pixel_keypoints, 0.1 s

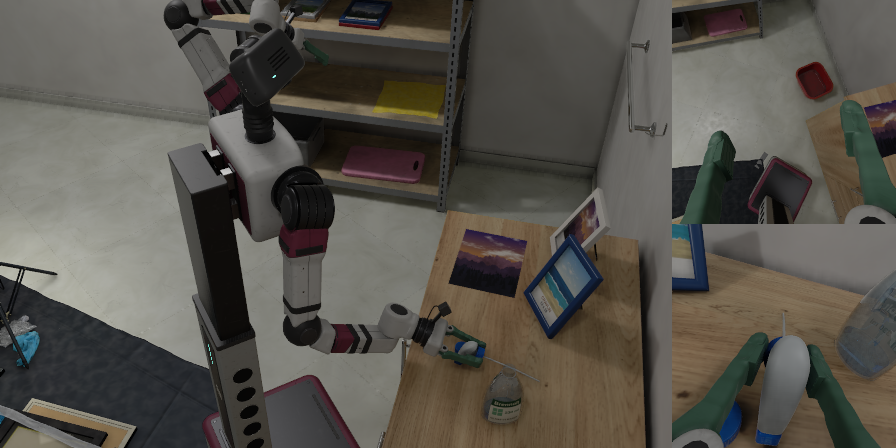R 333 306 1683, 92 37 -8, -31 62 -72, 32. L -80 -429 1880, 43 31 85, 89 0 -46, 100. Camera 2242, -3 -76 -65

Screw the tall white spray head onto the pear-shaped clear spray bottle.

R596653487643680483642691496 L446221500489253500449260500
